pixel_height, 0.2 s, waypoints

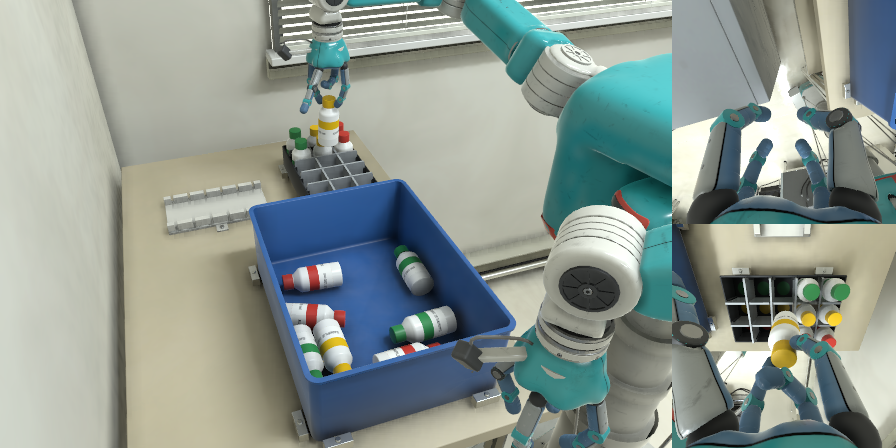R -20 471 1057, 0 100 0, 45 0 89, 72, tips 0 -102 102, 18 0 127, 0 -17 79, -19 0 127. L 203 493 319, 2 100 0, -72 1 69, 43, tips 0 28 123, 28 0 123, 0 -28 123, -28 0 123. Base. Camera 693, -1 60 80, 100 1 0

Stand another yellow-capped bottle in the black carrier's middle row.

R329105206500500500501t500500500i493500497m500500500r506500498 L539420201500500500501t500500500i500500500m500500500r500500500 B500500499
